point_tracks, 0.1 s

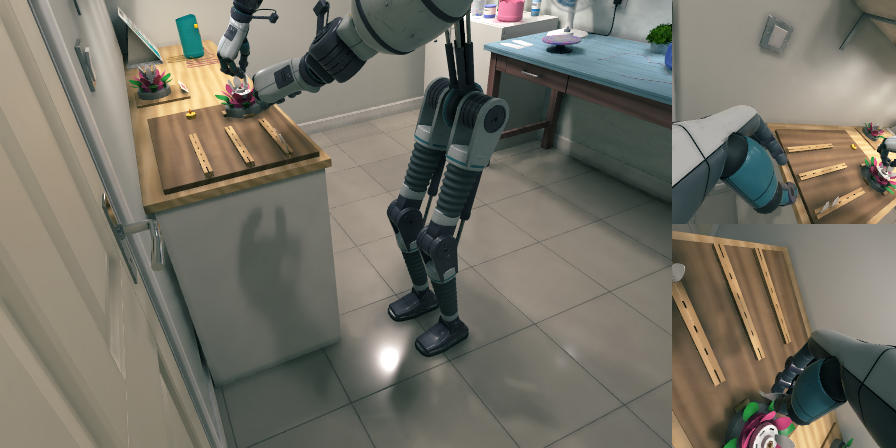R -316 -503 1487, 0 37 93, -67 69 -28, 0, tips 22 48 153, 34 65 155, 9 66 154. L -124 -285 1008, -6 2 100, 95 -30 6, 16, tips 22 -32 153, 23 -83 155, 9 -55 92. Base. Camera 1398, -7 -83 -56
0: (230.8, 42.3, 1.376)
1: (240.7, 67.6, 1.490)
2: (236.3, 71.2, 1.485)
3: (0.022, 0.048, 0.153)
4: (0.034, 0.065, 0.155)
5: (0.009, 0.066, 0.154)
10: (275.4, 76.3, 0.888)
11: (286.9, 92.2, 1.009)
12: (271.2, 96.8, 1.007)
13: (0.022, -0.032, 0.153)
14: (0.023, -0.083, 0.155)
15: (0.009, -0.055, 0.092)
base: (0.000, 0.000, 0.000)

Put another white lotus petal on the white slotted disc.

0: (225.8, 38.0, 1.425)
1: (233.5, 64.0, 1.538)
2: (229.5, 67.4, 1.531)
3: (0.023, 0.054, 0.151)
4: (0.033, 0.061, 0.153)
5: (0.009, 0.063, 0.153)
10: (275.3, 76.2, 0.888)
11: (286.9, 92.2, 1.009)
12: (271.1, 96.8, 1.007)
13: (0.022, -0.033, 0.153)
14: (0.023, -0.084, 0.156)
